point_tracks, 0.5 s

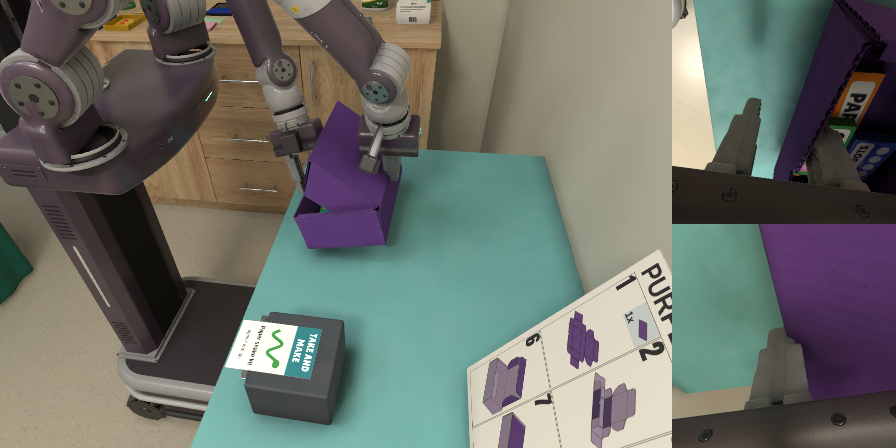R 103 -95 816, 17 50 85, -97 -8 24, 0. L -46 -81 911, 28 89 36, 92 -14 -37, 39. Base. Camera 599, -4 -75 -66
0: (387.7, 124.4, 0.714)
1: (397.7, 170.2, 0.814)
2: (386.6, 169.6, 0.818)
10: (293.4, 125.0, 0.868)
11: (325.8, 180.2, 0.900)
12: (299.2, 185.4, 0.922)
base: (0.000, 0.000, 0.000)

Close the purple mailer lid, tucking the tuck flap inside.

0: (386.9, 131.4, 0.721)
1: (397.2, 175.9, 0.821)
2: (386.2, 175.3, 0.826)
10: (296.0, 127.6, 0.869)
11: (326.1, 183.4, 0.904)
12: (299.2, 187.5, 0.924)
